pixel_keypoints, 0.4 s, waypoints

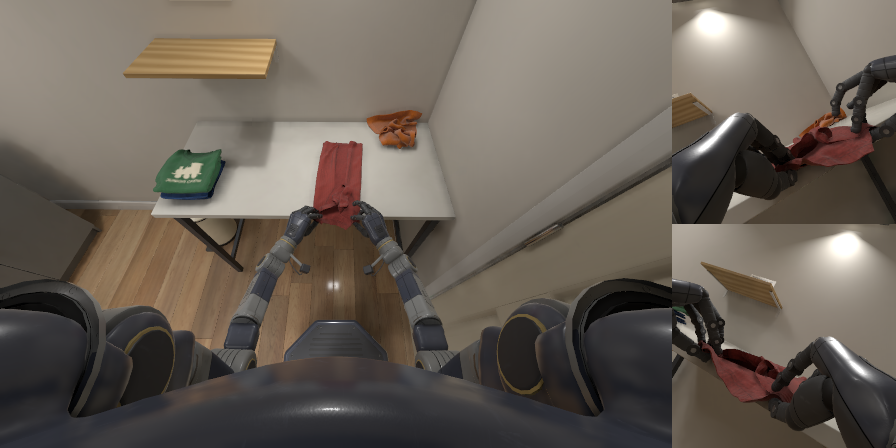R 67 -20 799, -51 -30 81, -18 -88 -44, 29, tips 15 29 124, 21 50 125, 4 96 125, -13 52 122, -28 90 109. L -63 -23 799, 51 -30 81, -18 88 44, 2, tips 15 -36 125, 21 -52 126, 4 -53 126, -13 -56 121, -28 -51 109. Base. Head 0 60. Camera 695, 0 -50 -87

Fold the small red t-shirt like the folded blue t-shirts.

R539505497519495493517484503t499506500i500497500m500499500r500496499l500500500 L460505496481491494482487500t501488496i499507497m500505498r500509500l500502500 B500500500 E500499
